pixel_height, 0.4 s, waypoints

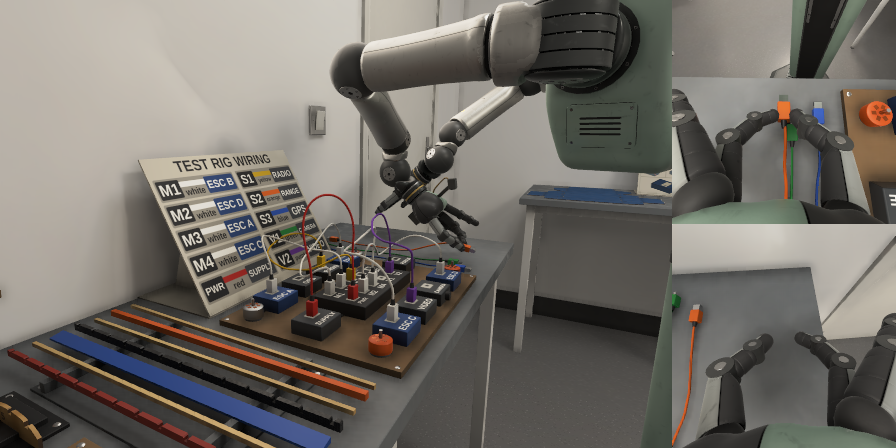R 145 239 1314, -61 67 43, 52 -7 85, 25, tips 0 -22 145, 23 102 129, 0 20 147, -23 103 129. L 296 264 1000, 64 69 -33, -52 7 -85, 10, tips 0 15 146, 23 -102 130, 0 -13 144, -23 -103 129. Base. Camera 317, 0 21 98, 100 0 0

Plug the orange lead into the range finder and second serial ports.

R364217058500500500501t500500500i500500499m500501500r500500500 L448234080525496541490t500485494i500500500m500518492r500499500 B500500499
